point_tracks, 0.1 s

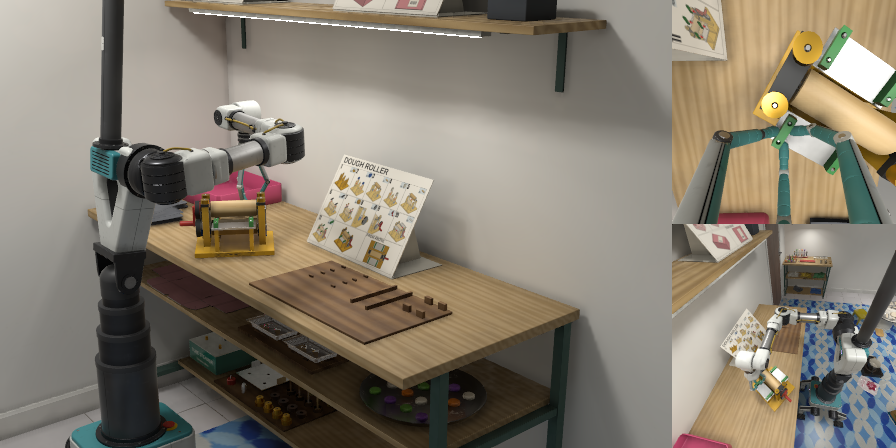R -274 -62 2737, 1 95 30, -99 4 -10, 18, tips 0 -14 200, 13 8 199, -14 8 200. Base. Camera 1663, -1 -96 -29
0: (247.4, 166.7, 2.700)
1: (254.7, 203.3, 2.739)
2: (242.8, 203.7, 2.735)
3: (0.000, -0.014, 0.200)
4: (0.013, 0.008, 0.199)
5: (-0.014, 0.008, 0.200)
base: (0.000, 0.000, 0.000)

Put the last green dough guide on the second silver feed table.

0: (247.5, 169.3, 2.703)
1: (252.6, 205.9, 2.741)
2: (245.3, 206.1, 2.738)
3: (0.000, -0.005, 0.197)
4: (0.012, 0.001, 0.198)
5: (-0.013, 0.001, 0.198)
